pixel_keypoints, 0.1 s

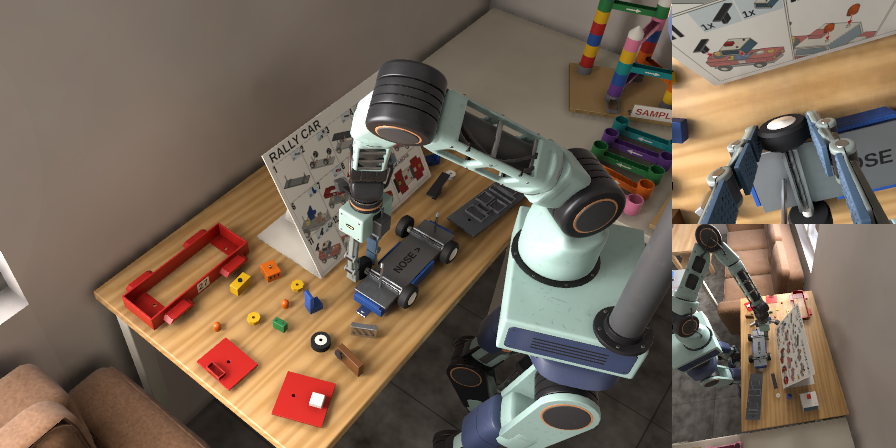R 56 83 1427, -1 69 73, 64 -56 53, 50. Base. Camera 1138, 1 -69 -73

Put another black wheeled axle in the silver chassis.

R528499500513575497537540503
